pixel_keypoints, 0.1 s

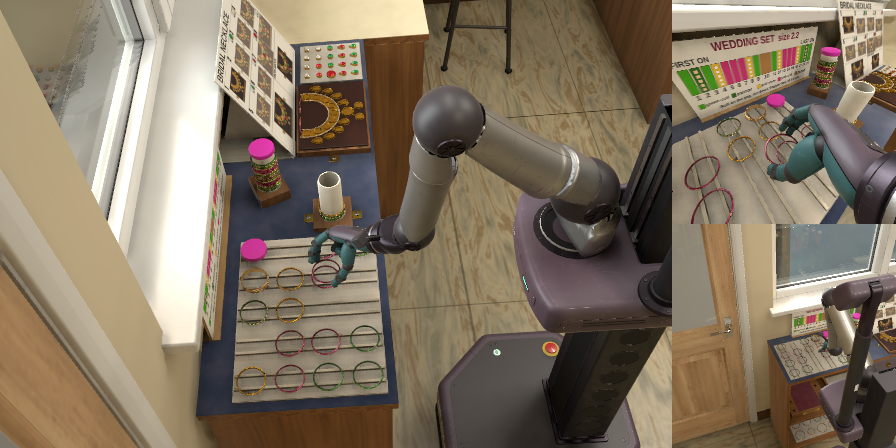R -23 92 1478, -44 75 49, -59 -66 47, 56, tips 15 9 124, 23 79 125, 6 81 126, -10 40 62, -22 40 56. Base. Camera 1297, -6 -62 -78

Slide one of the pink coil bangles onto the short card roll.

R516456502496535507482503504t500503500i500500500m500497499r500500501l500500500
